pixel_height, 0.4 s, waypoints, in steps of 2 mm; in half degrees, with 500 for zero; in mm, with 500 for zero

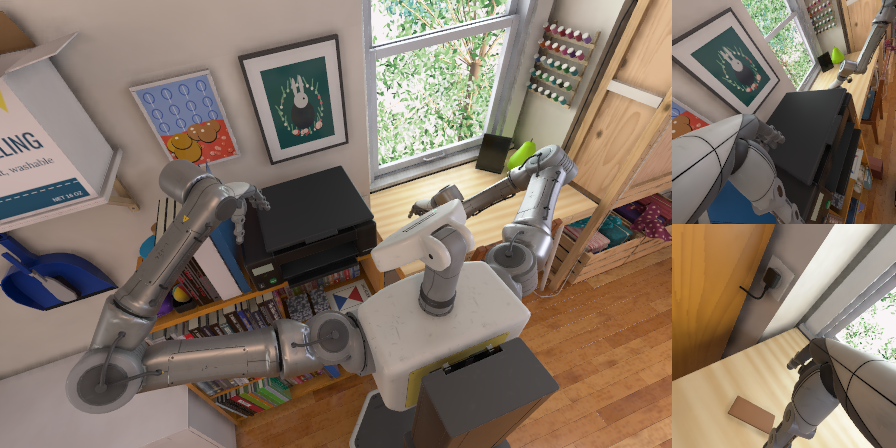R 255 1025 999, 0 100 0, -63 0 78, 74, tips 9 -10 133, 16 112 134, 7 47 80, -11 43 71. L -272 542 579, 1 100 -1, -28 0 -96, 104, tips 9 11 133, 25 -113 135, 6 -113 135, -11 -114 131. Camera 1895, -8 70 71, 99 11 0

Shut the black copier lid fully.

done
